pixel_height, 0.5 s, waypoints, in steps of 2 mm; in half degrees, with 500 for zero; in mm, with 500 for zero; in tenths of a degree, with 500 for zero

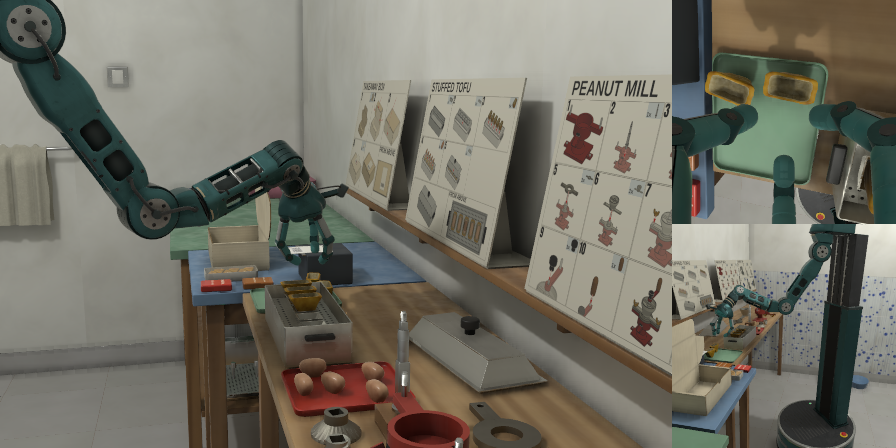R -52 347 1476, 16 96 22, -19 25 -95, 47, tips 0 -32 152, 27 16 152, -27 16 151. Base. Camera 1259, 0 19 98, 100 0 0

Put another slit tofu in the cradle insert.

R312253446536475508502t500499501i501501501m499501501 B500500500
